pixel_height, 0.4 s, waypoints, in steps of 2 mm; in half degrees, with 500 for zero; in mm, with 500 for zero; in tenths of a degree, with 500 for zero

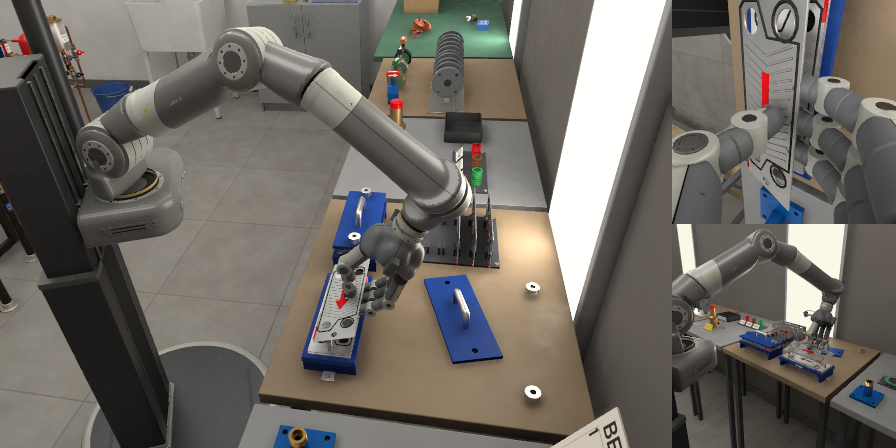R 5 692 751, -50 86 10, 85 51 -16, 2, tips 0 -12 175, 30 12 179, 0 13 179, -30 12 179. Base. Camera 1647, -3 58 82, 100 5 0

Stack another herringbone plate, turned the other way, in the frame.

R353294473500500499498t500505499i500494497m500495498r500494497 B500500500
